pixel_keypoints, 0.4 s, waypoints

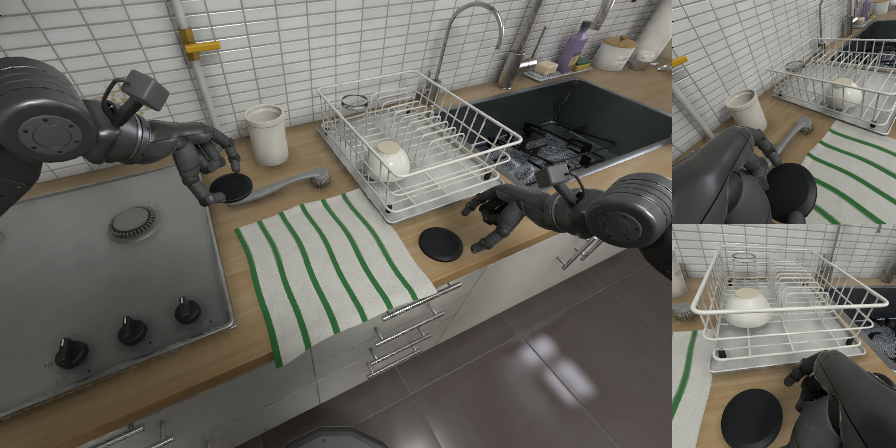R 252 7 551, -51 54 67, 10 -73 67, 50, tips 15 2 124, 15 91 125, 6 43 74, -10 40 66, -21 39 60. L -166 -62 464, 41 63 66, -13 76 -64, 36, tips 17 -12 114, 15 -81 115, 6 -45 63, -10 -43 56, -22 -41 51. Base. Head 0 45. Camera 654, 0 -67 -74

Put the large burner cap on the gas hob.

R669454543617531542611493532t500500500i500500500m500500500r500500500l500500500 L334339501389452512398426490t499490499i501510498m500500501r500501500l500500500
